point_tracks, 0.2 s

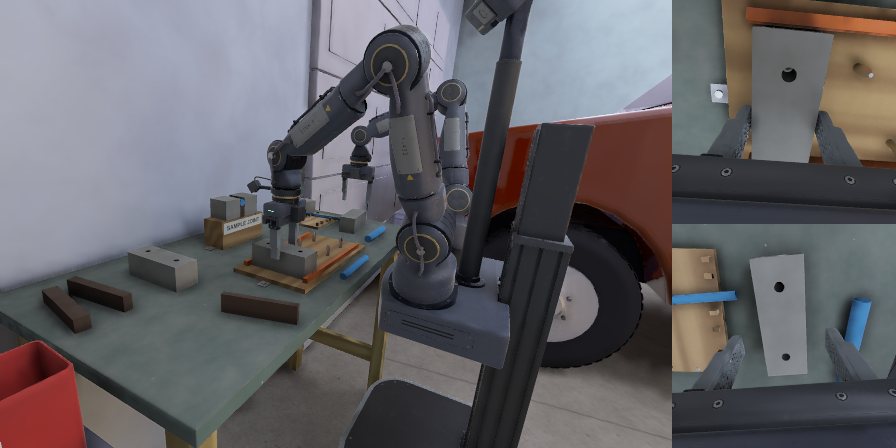R 73 -94 1225, -7 96 27, 94 16 -31, 78. L -125 62 805, -7 96 27, 45 -21 87, 60. Base. Camera 1167, 7 -96 -27
0: (357.9, 164.6, 1.192)
1: (342.4, 195.7, 1.240)
2: (367.8, 199.2, 1.209)
10: (284.8, 199.9, 0.772)
11: (292.5, 244.1, 0.839)
12: (273.3, 253.3, 0.770)
base: (0.000, 0.000, 0.000)

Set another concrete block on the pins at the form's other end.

0: (357.5, 165.9, 1.193)
1: (342.0, 196.9, 1.241)
2: (367.5, 200.5, 1.210)
10: (284.9, 195.6, 0.768)
11: (292.6, 240.3, 0.836)
12: (273.3, 249.2, 0.766)
